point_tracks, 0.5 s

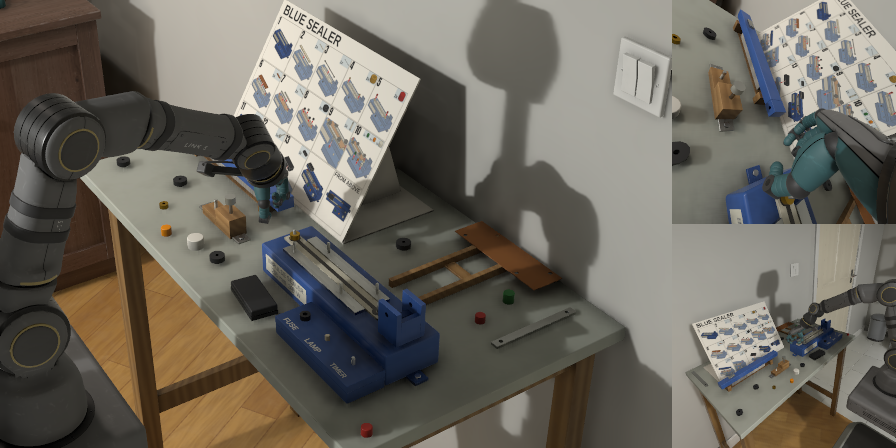R -101 -15 1761, 1 84 54, 33 -51 79, 15, tips 14 20 90, 14 59 92, 6 36 62. Base. Camera 1018, 0 -84 -54
0: (269.1, 147.4, 1.696)
1: (267.8, 219.0, 1.747)
2: (276.2, 207.9, 1.775)
3: (0.014, 0.020, 0.090)
4: (0.014, 0.059, 0.092)
5: (0.006, 0.036, 0.062)
base: (0.000, 0.000, 0.000)

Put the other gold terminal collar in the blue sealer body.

0: (207.5, 121.6, 1.769)
1: (210.8, 191.3, 1.819)
2: (213.3, 180.4, 1.849)
